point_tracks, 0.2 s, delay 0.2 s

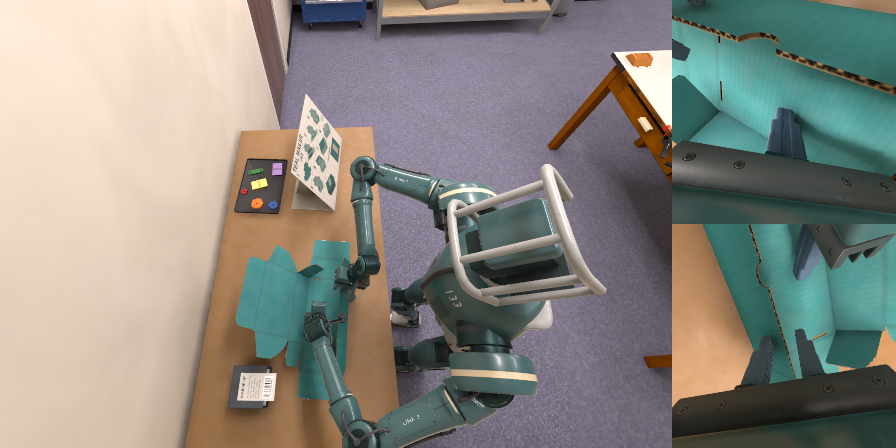R 17 230 1081, -39 50 78, -92 -27 -28, 28. L -61 317 1101, -2 -2 100, -6 100 2, 0. Base. Camera 1135, -3 -47 -88
0: (354.3, 274.5, 0.988)
1: (345.8, 287.9, 1.088)
2: (333.6, 285.1, 1.074)
10: (316.9, 320.5, 0.981)
11: (318.2, 311.7, 1.101)
12: (318.5, 306.3, 1.101)
base: (0.000, 0.000, 0.000)

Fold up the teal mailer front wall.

0: (346.0, 275.5, 1.018)
1: (338.3, 289.3, 1.117)
2: (326.3, 286.4, 1.103)
10: (318.1, 321.1, 0.991)
11: (319.8, 313.0, 1.111)
12: (320.1, 307.6, 1.111)
